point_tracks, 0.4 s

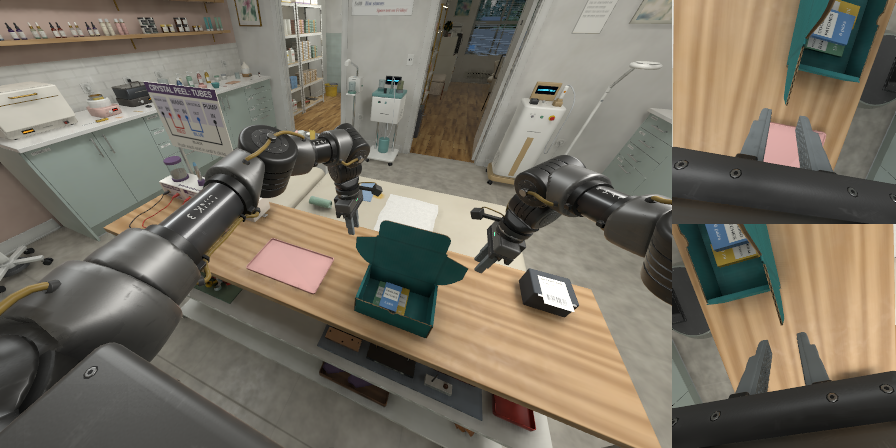R 399 109 661, -15 70 70, 40 -60 69, 30. L 57 11 774, 16 80 58, -40 59 -70, 29. Base. Camera 739, 0 -76 -65
0: (507.7, 233.1, 0.578)
1: (479.3, 268.8, 0.644)
2: (479.0, 256.0, 0.679)
10: (347.7, 194.3, 0.704)
11: (349.8, 231.0, 0.757)
12: (355.1, 221.9, 0.791)
base: (0.000, 0.000, 0.000)

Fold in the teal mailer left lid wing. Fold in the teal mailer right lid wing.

0: (506.8, 232.7, 0.578)
1: (478.6, 268.4, 0.645)
2: (478.3, 255.6, 0.679)
10: (347.0, 194.5, 0.705)
11: (349.2, 231.1, 0.758)
12: (354.5, 222.0, 0.792)
